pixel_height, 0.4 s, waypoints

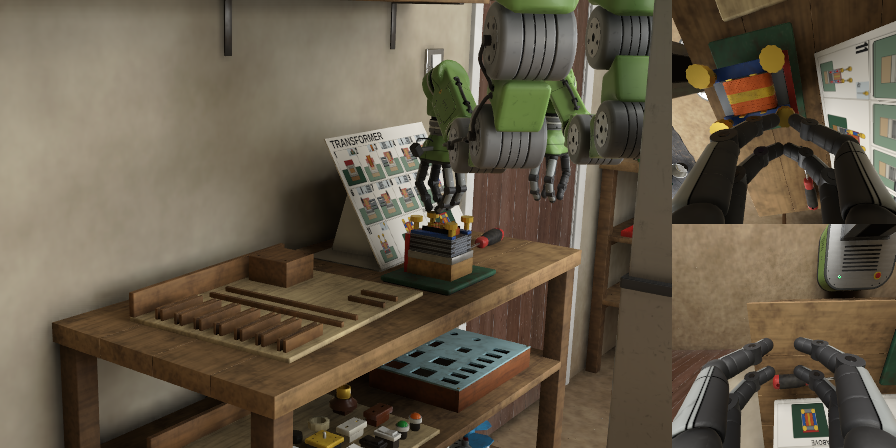R 489 401 2097, 0 100 0, -59 0 -81, 22, tips 18 -19 147, 18 19 147, -18 19 147, -18 -19 146. L 224 396 1923, 0 100 0, -64 0 77, 9, tips 19 12 146, 18 -13 146, -18 -6 144, -18 6 144. Base. Camera 536, 0 22 97, 100 -2 0

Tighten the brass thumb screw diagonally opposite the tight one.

R548193135500500500501t500499500i500500500m500500500r500500501 L441207138501601500491t500496498i500509497m500503498r500497498 B500500500
